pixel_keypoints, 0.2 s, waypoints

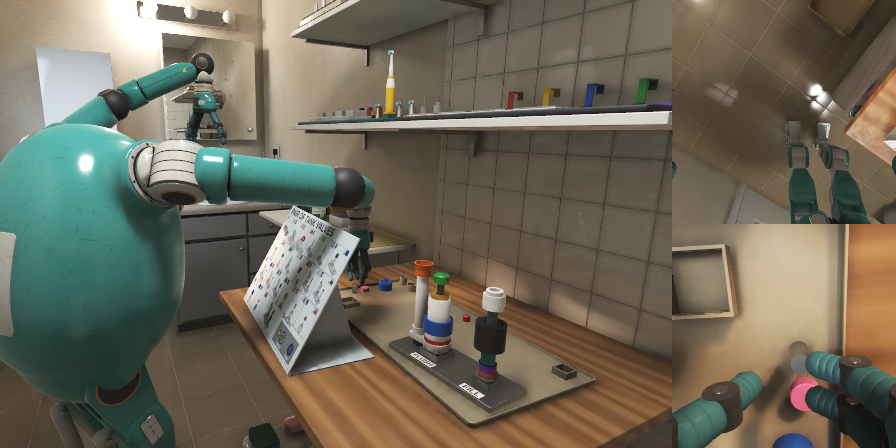R 65 155 1242, 0 98 20, -43 -18 89, 26, tips 0 -22 146, 12 21 147, -12 20 146. L -427 -277 1398, -1 98 20, 86 11 -49, 126, tips 0 75 145, 12 -74 147, -12 -74 147. Base. Camera 463, 1 -98 -21

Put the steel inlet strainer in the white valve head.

R520520503523582506517576500t500500500i500500500m500500500 L369317500387374501355373500 B500500500
